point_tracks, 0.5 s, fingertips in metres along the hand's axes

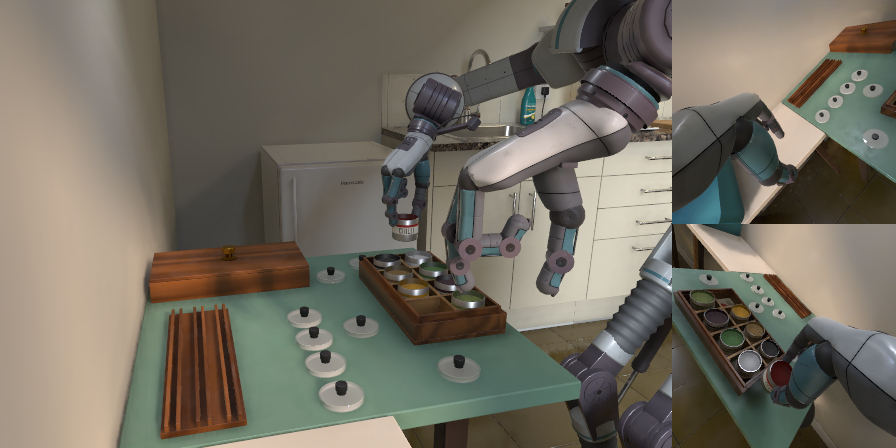R 142 -20 1135, 1 96 27, -76 18 -62, 30, tips 21 23 153, 22 91 155, 9 54 80. L 163 48 526, 1 96 27, 99 2 -10, 36, tips 21 -19 153, 21 -97 155, 9 -55 92. Base. Camera 1196, -1 -96 -28
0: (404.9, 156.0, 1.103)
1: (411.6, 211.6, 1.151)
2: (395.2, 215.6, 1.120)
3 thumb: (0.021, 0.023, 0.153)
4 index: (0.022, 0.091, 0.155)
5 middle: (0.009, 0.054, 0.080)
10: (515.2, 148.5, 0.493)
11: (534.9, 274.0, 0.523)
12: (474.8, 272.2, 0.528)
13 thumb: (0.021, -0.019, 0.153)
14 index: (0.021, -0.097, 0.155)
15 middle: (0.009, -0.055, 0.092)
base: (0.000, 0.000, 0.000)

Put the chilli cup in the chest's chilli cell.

0: (415.1, 166.0, 0.987)
1: (418.0, 227.8, 1.032)
2: (407.6, 231.7, 1.007)
3 thumb: (0.022, 0.032, 0.152)
4 index: (0.023, 0.081, 0.153)
5 middle: (0.009, 0.055, 0.080)
10: (516.0, 148.3, 0.493)
11: (535.2, 273.9, 0.523)
12: (475.5, 272.0, 0.528)
14 index: (0.021, -0.097, 0.154)
